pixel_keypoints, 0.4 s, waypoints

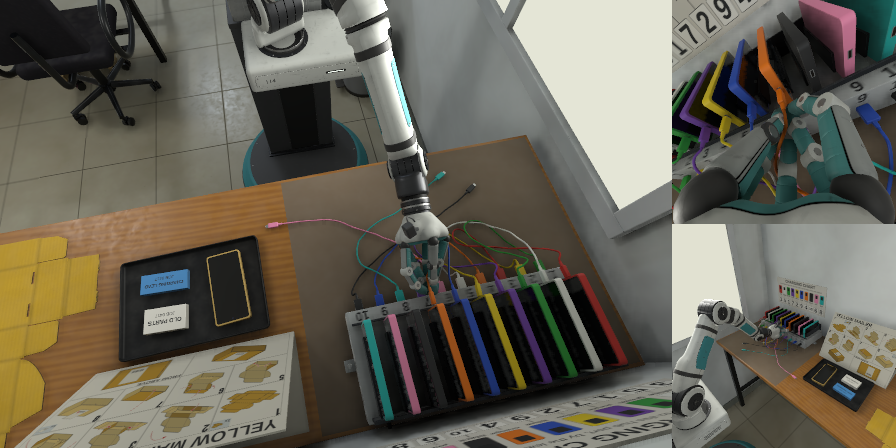R 192 125 693, 17 98 -7, -18 10 98, 1, tips 0 -6 150, 21 -7 145, 10 -4 148, 5 6 148, -6 3 149. Base. Camera 1599, -2 -39 -92

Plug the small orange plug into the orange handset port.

R582504501596591494590590507t500515492i491503495m487492492r505487493l516501491 B500500500
